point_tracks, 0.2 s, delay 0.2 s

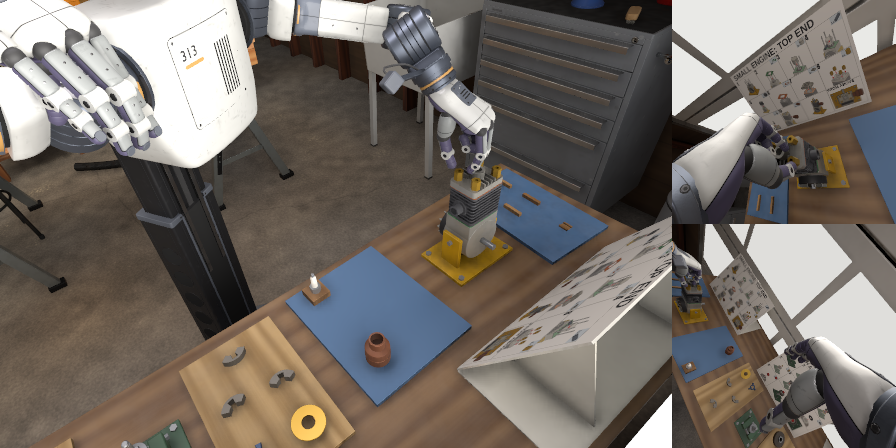R -220 -96 402, 11 74 66, 91 20 -37, 96, tips 15 -12 123, 21 106 124, 4 106 125, -13 107 122, -28 104 102. L 216 -103 742, 11 74 66, -82 -31 48, 9, tips 15 -30 124, 16 -64 125, 6 -43 74, -10 -40 66, -22 -39 59. Base. Camera 668, -10 -74 -67
0: (21.7, -25.3, 0.322)
1: (55.8, 112.9, 0.423)
2: (144.1, 127.2, 0.380)
3: (0.015, -0.012, 0.123)
4: (0.021, 0.106, 0.124)
5: (0.004, 0.106, 0.125)
6: (-0.013, 0.107, 0.122)
7: (-0.028, 0.104, 0.102)
10: (467.5, 97.7, 0.663)
11: (453.0, 161.0, 0.749)
12: (468.9, 165.0, 0.736)
13: (0.015, -0.030, 0.124)
14: (0.016, -0.064, 0.125)
15: (0.006, -0.043, 0.074)
16: (-0.010, -0.040, 0.066)
17: (-0.022, -0.039, 0.059)
base: (0.000, 0.000, 0.000)

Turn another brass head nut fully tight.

0: (21.6, -25.2, 0.322)
1: (55.7, 113.0, 0.423)
2: (144.0, 127.3, 0.380)
10: (464.7, 104.0, 0.672)
11: (450.3, 165.7, 0.759)
12: (466.3, 169.2, 0.746)
13: (0.016, -0.030, 0.124)
